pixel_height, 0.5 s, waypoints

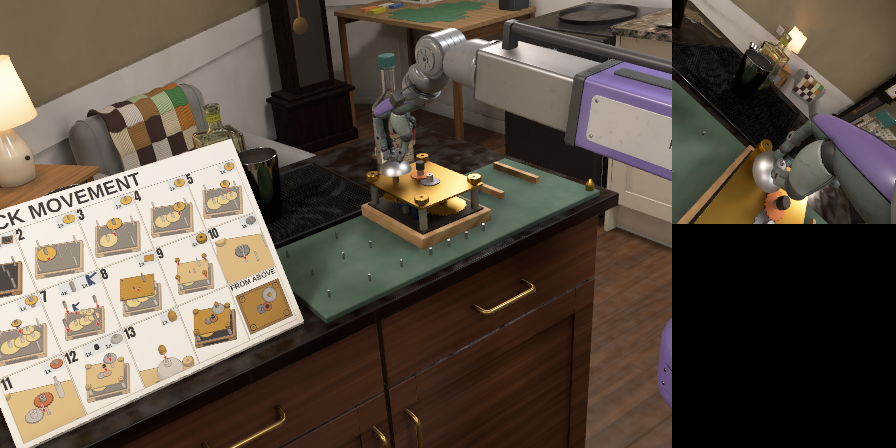R 51 456 1165, -2 100 6, -62 -6 78, 8, tips 15 35 122, 24 58 122, 6 58 123, -8 29 64, -17 31 57. Base. Camera 599, -5 45 89, 99 12 0

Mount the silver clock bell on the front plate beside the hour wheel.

R393153143500500500505t500497500i500503501m500503500r499500500l501500501
